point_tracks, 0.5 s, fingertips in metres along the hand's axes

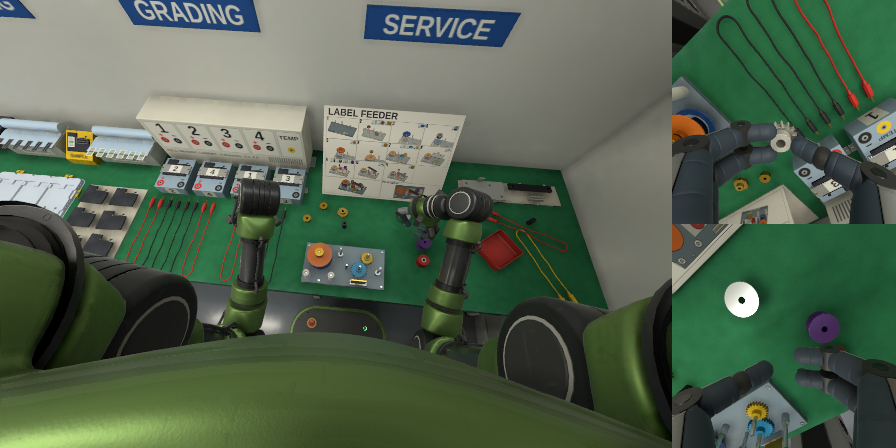R 239 15 767, 0 42 91, 80 54 -25, 19, tips 0 -19 130, 12 17 131, -12 17 130. L -206 -16 725, -1 39 92, -67 -69 28, 12, tips 0 15 130, 12 -15 131, -12 -13 130. Base. Camera 785, 0 -42 -91
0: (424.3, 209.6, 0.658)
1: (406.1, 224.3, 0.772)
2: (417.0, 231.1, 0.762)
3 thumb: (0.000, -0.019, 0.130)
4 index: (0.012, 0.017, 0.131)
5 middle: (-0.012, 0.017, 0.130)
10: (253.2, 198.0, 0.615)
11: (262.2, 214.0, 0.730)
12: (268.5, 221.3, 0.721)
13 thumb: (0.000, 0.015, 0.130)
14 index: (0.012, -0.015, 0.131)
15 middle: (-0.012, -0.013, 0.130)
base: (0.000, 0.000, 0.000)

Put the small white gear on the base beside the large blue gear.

0: (424.2, 209.5, 0.658)
1: (406.1, 224.3, 0.772)
2: (416.9, 231.1, 0.762)
10: (303.6, 216.0, 0.594)
11: (308.6, 230.9, 0.708)
12: (309.5, 237.3, 0.700)
13 thumb: (0.000, 0.011, 0.128)
14 index: (0.012, -0.012, 0.130)
15 middle: (-0.012, -0.012, 0.130)
